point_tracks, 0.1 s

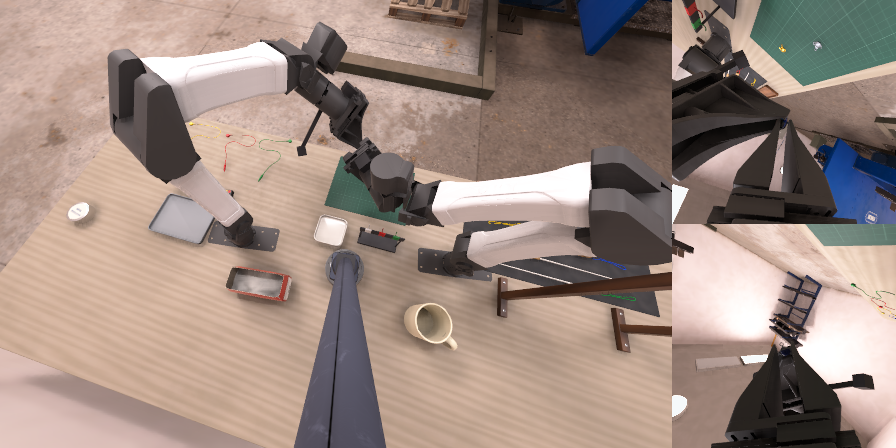R 72 -187 576, -33 -81 48, -76 53 38, 17. L 56 -200 570, 79 36 49, -9 -72 68, 10. Camera 619, 0 -36 -93
0: (383.6, 184.4, 0.519)
1: (369.0, 145.6, 0.569)
2: (357.3, 155.2, 0.583)
10: (317.8, 116.1, 0.510)
11: (355.9, 141.5, 0.580)
12: (357.9, 147.3, 0.559)

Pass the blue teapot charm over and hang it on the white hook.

0: (383.6, 184.4, 0.519)
1: (368.9, 145.7, 0.569)
2: (357.5, 155.1, 0.583)
10: (317.8, 116.1, 0.512)
11: (356.1, 142.5, 0.579)
12: (357.4, 147.2, 0.562)
